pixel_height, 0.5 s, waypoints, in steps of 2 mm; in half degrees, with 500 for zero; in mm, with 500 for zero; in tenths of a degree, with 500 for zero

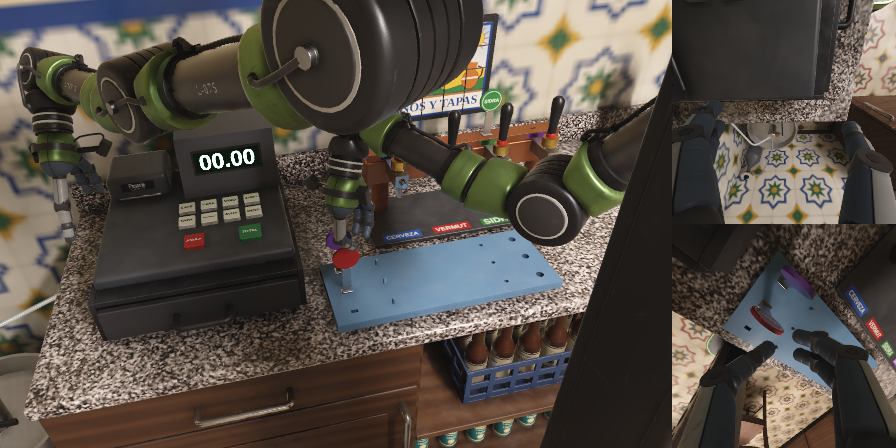R 12 627 791, 15 98 14, 49 -19 85, 19, tips 0 -18 146, 12 18 147, -12 17 146. L -479 538 786, 0 100 0, 9 0 -100, 126, tips 0 75 145, 12 -74 147, -12 -74 147. Base. Camera 1687, -2 60 80, 100 4 0

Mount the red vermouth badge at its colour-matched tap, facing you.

R355252511497503500501t500500500i500500500m500500501 L081207575
